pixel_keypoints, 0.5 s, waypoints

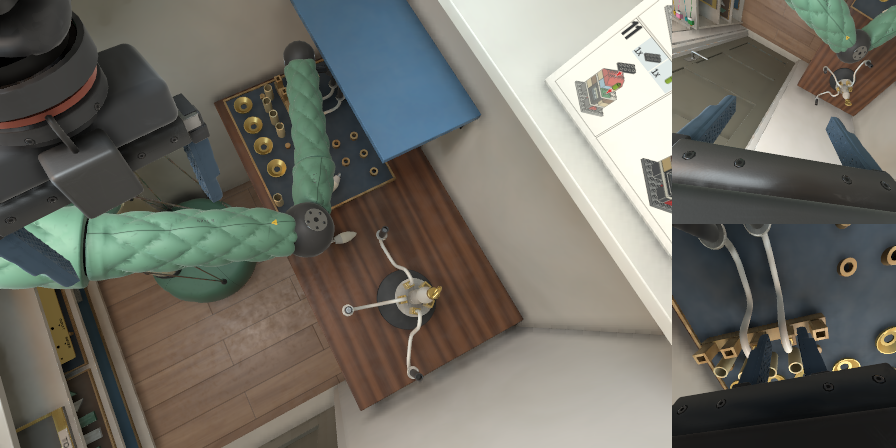R -96 -396 1196, 1 23 97, 45 87 -21, 32. L -152 0 287, -5 51 86, 76 -53 36, 110. Base. Camera 1215, 2 -24 -97

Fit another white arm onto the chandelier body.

R467294536 L207314500 B500500500
